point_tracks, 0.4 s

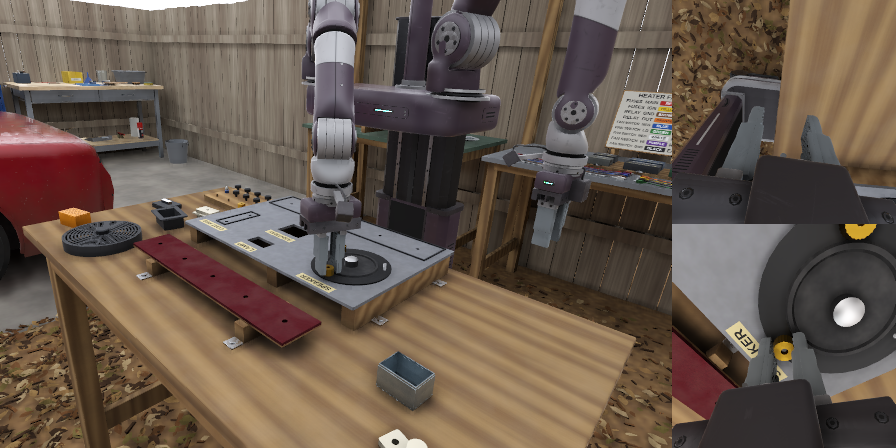R -14 73 771, -5 93 36, 91 -11 40, 18. L 387 22 793, -4 94 35, -73 21 -66, 38. Base. Camera 413, 5 -94 -35
0: (330.1, 200.0, 0.728)
1: (317.3, 265.6, 0.763)
2: (337.1, 262.5, 0.778)
10: (560.4, 171.1, 0.751)
11: (539.0, 238.8, 0.774)
12: (552.0, 231.6, 0.812)
base: (0.000, 0.000, 0.000)

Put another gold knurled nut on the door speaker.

0: (330.0, 200.3, 0.729)
1: (314.1, 266.2, 0.762)
2: (339.7, 262.5, 0.781)
10: (560.2, 171.0, 0.752)
11: (538.9, 238.7, 0.774)
12: (551.8, 231.5, 0.812)
